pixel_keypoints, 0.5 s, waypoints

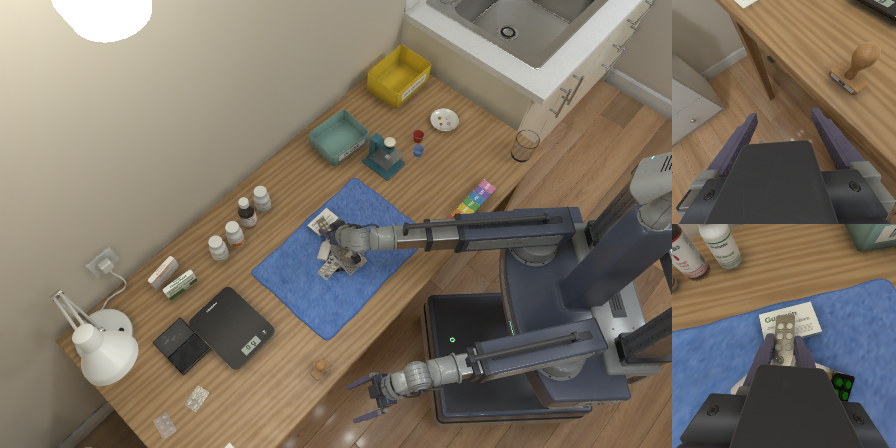R -29 17 1837, -40 -12 91, 87 -37 33, 29. L 52 501 1578, -66 47 59, -21 -86 46, 80. Camera 1666, 0 -47 -88

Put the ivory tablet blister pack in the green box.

R503515497483509498494503496 L547746500
